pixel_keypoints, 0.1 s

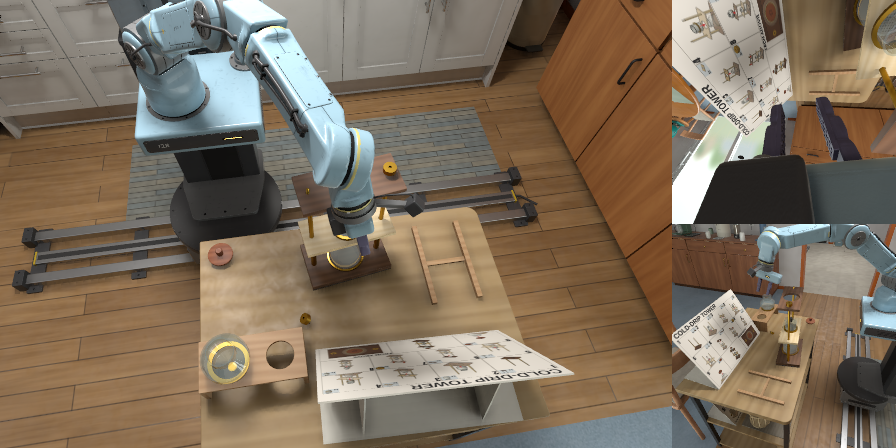R 47 37 759, 20 66 72, -18 -70 69, 32. Base. Camera 1742, 0 -50 -87

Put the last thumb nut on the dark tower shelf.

R495497521515587511508553513 B500500500
